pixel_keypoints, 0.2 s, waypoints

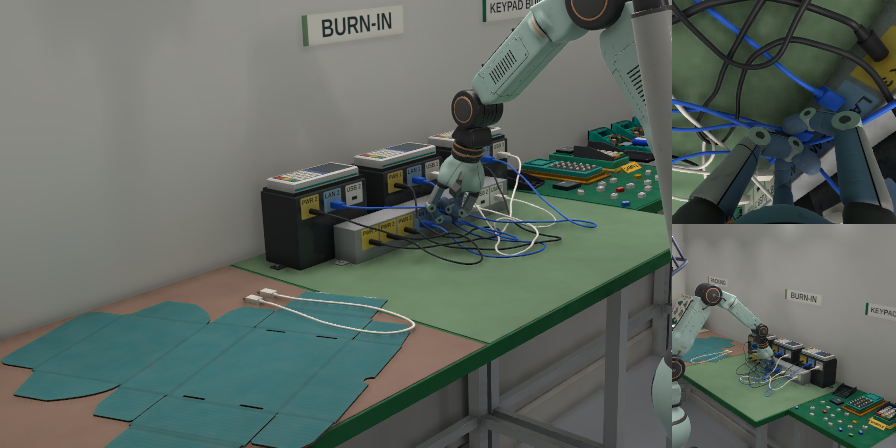R 231 2 1821, -14 88 45, -69 -42 59, 14, tips 0 28 99, 8 3 128, -8 2 128. Base. Camera 1338, -6 -96 -27

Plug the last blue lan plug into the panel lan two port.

R626419499618503501610497496t500500500i493499495m507499496
